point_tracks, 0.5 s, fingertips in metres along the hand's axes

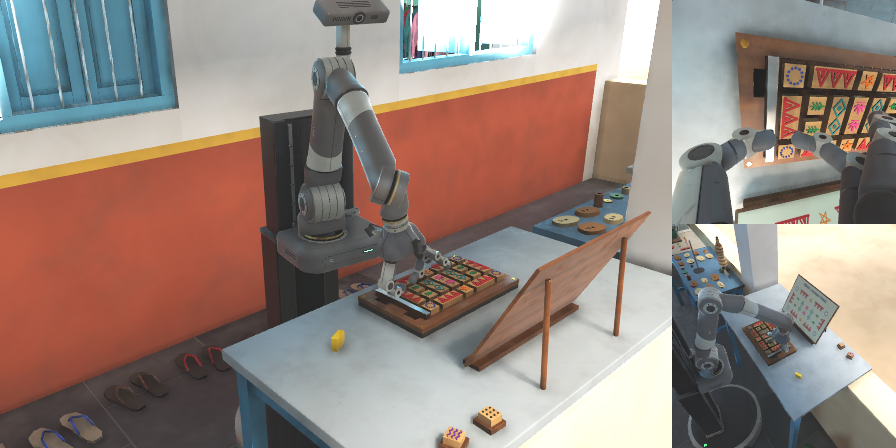R 175 152 1510, 20 84 50, 72 -47 51, 18, tips 0 -22 158, 30 113 167, 0 19 161, -30 116 164. Base. Camera 1652, -2 -93 -36
0: (399.3, 244.8, 1.450)
1: (401.7, 289.4, 1.500)
2: (411.8, 281.3, 1.520)
3 thumb: (0.000, -0.022, 0.158)
4 index: (0.030, 0.113, 0.167)
5 middle: (0.000, 0.019, 0.161)
6 ring: (-0.030, 0.116, 0.164)
base: (0.000, 0.000, 0.000)

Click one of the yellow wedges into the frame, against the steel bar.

0: (446.1, 239.8, 1.469)
1: (444.6, 285.0, 1.515)
2: (452.4, 277.1, 1.539)
4 index: (0.030, 0.124, 0.158)
5 middle: (0.000, 0.019, 0.160)
6 ring: (-0.030, 0.124, 0.158)
